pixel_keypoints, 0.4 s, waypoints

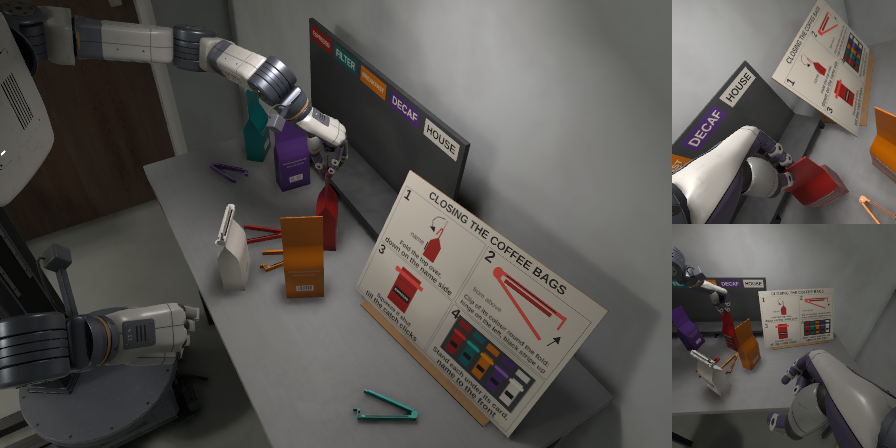R -247 143 742, -11 17 98, 99 -11 13, 27, tips 15 18 125, 15 76 125, 6 44 74, -10 40 66, -21 39 59. L -19 -118 1069, -1 70 71, -100 -4 3, 0, tips 15 -39 125, 24 -53 126, 6 -53 126, -10 -41 66, -22 -39 60. Base. Camera 891, 1 -71 -71

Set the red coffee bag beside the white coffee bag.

R314644500322644501346640499t500504499i500494499m500500500r500500500l500501500 L490346500t502479490i497511495m499508494r500500495l501499495 B500500500
